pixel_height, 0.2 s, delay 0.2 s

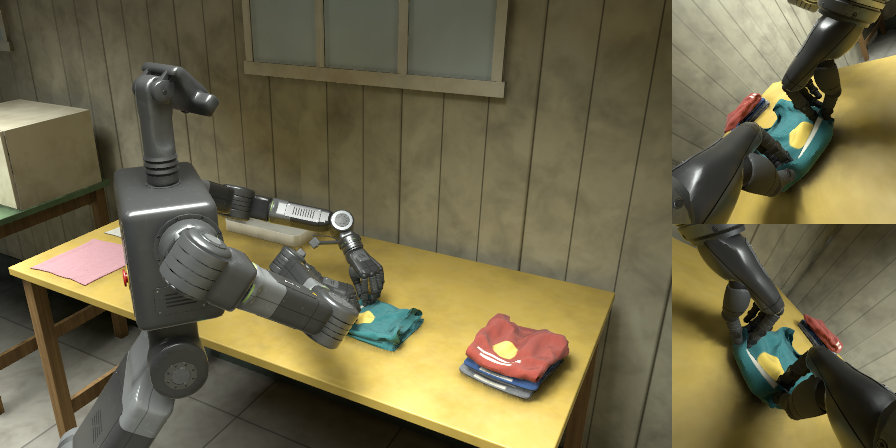R 14 868 1411, 22 97 -1, 97 -22 -2, 1, tips 16 38 124, 22 53 127, 7 53 127, -13 47 122, -28 49 109. L 65 868 1505, 11 97 -20, -50 23 84, 2, tips 15 -36 125, 22 -53 126, 3 -53 126, -13 -49 123, -27 -49 109. Base. Camera 905, -1 39 92, 100 2 0

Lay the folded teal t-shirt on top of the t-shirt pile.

R350309065500499500499t505542476i496472485m497484491r500500500l500501500 L368291066500499500498t506457475i497526487m502515492r500501499l500500500 B500500500
